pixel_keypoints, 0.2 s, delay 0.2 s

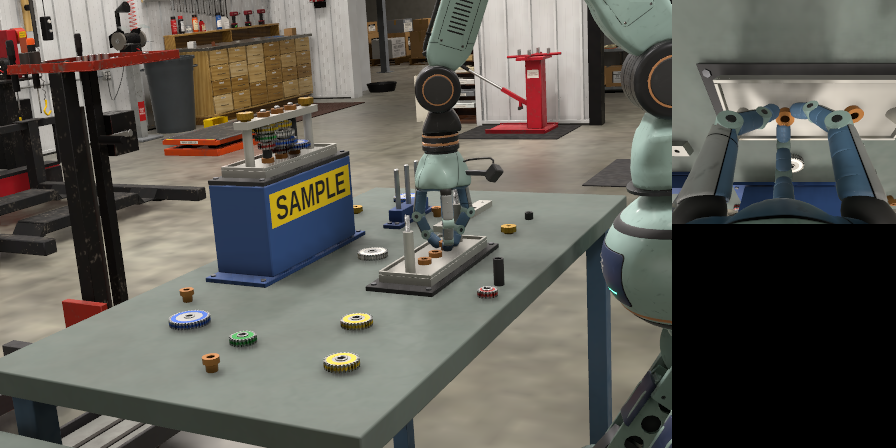R 182 27 1558, 8 97 23, -86 18 -47, 16, tips 0 -15 146, 15 8 146, -14 8 146. Base. Camera 438, -8 -97 -23

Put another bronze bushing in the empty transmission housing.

R604415500616519499600525501t500498500i501500500m499501500 B500500500
